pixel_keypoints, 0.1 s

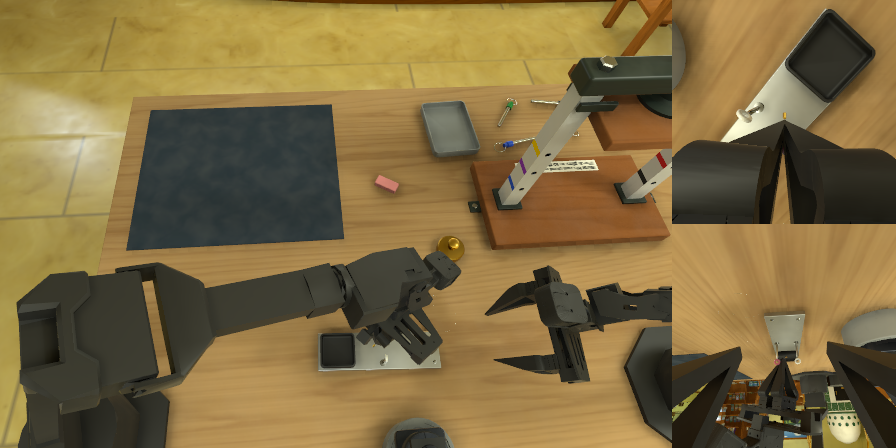R 238 164 622, -72 34 61, 2 88 -47, 66. L 69 178 659, -8 60 80, -62 -65 43, 0. Camera 1472, 3 -47 -88

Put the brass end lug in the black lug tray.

R745639500653622500665709500 L555619503537661503545676503
